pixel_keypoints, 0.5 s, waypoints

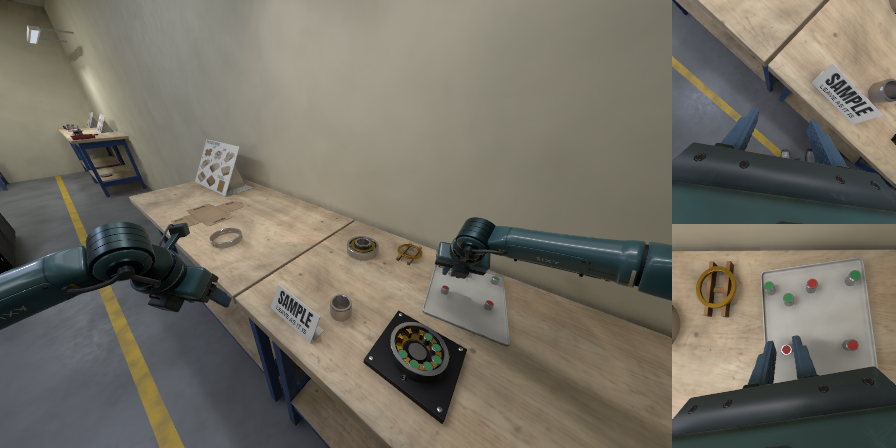R 328 135 633, 19 53 83, 92 19 -33, 24. L -266 155 465, 8 57 82, 99 7 -15, 68. Base. Head -1 29. Camera 512, 0 -87 -49

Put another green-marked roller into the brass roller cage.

R634533623611555605625557619 L332577500 B500500500
